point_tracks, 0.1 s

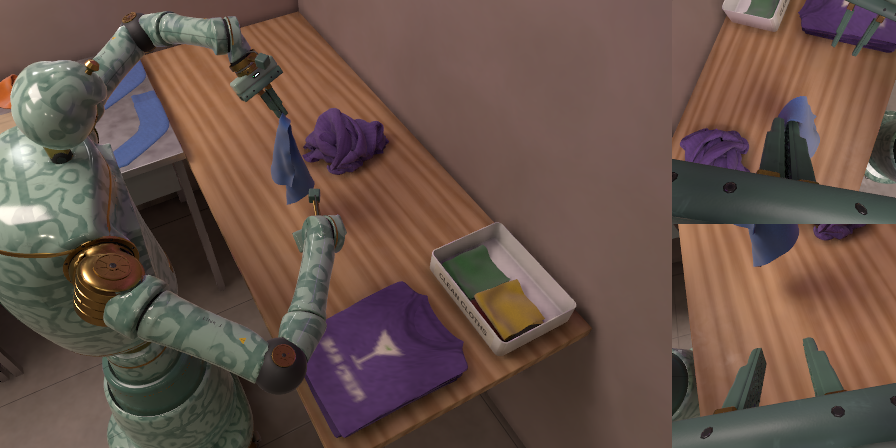R -46 20 1287, -9 -1 100, 92 -38 8, 40. L -131 -265 1278, 53 70 47, -75 65 -12, 2. Base. Camera 1984, -3 -64 -77
0: (319.2, 232.8, 1.168)
1: (304.3, 236.3, 1.285)
2: (327.5, 226.9, 1.290)
10: (249.0, 68.7, 1.222)
11: (276.1, 114.1, 1.277)
12: (283.3, 108.2, 1.280)
base: (0.000, 0.000, 0.000)

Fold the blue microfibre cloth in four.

10: (249.0, 68.7, 1.222)
11: (276.5, 113.8, 1.277)
12: (283.0, 108.5, 1.279)
